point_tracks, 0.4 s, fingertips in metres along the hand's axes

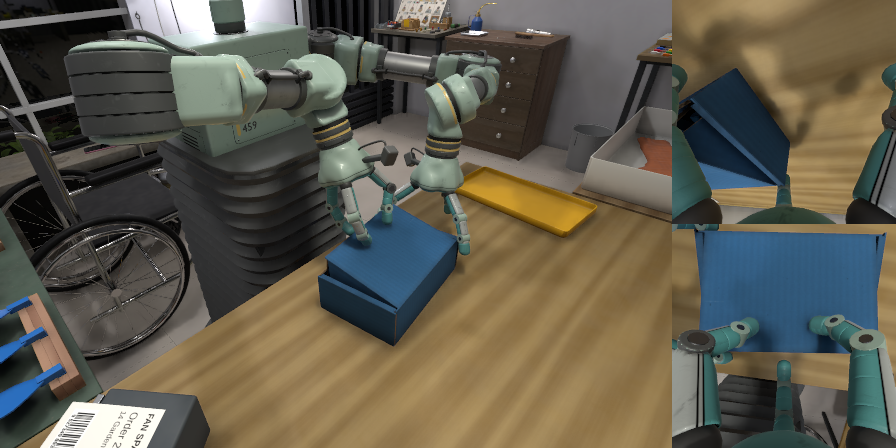R 52 5 672, 34 88 33, -88 42 -22, 60, tips 0 -38 146, 34 18 147, -33 19 147. L 179 10 771, -5 90 43, 58 -32 75, 142, tips 0 100 134, 86 -50 135, -87 -50 135. Base. Camera 485, -5 -83 -56
0: (341.5, 159.8, 0.633)
1: (385.6, 216.0, 0.681)
2: (344.8, 236.2, 0.663)
3 thumb: (0.000, -0.038, 0.146)
4 index: (0.034, 0.018, 0.147)
5 middle: (-0.033, 0.019, 0.147)
10: (437.5, 169.0, 0.719)
11: (443.1, 215.4, 0.832)
12: (409.0, 243.5, 0.711)
13 thumb: (0.000, 0.100, 0.134)
14 index: (0.086, -0.050, 0.135)
15 middle: (-0.087, -0.050, 0.135)
base: (0.000, 0.000, 0.000)

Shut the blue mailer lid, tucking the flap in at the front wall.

0: (343.8, 166.4, 0.637)
1: (383.9, 222.5, 0.691)
2: (343.5, 241.1, 0.673)
4 index: (0.033, 0.019, 0.146)
5 middle: (-0.032, 0.019, 0.147)
10: (437.6, 169.1, 0.719)
11: (443.1, 215.5, 0.832)
12: (409.1, 243.6, 0.711)
13 thumb: (0.000, 0.100, 0.135)
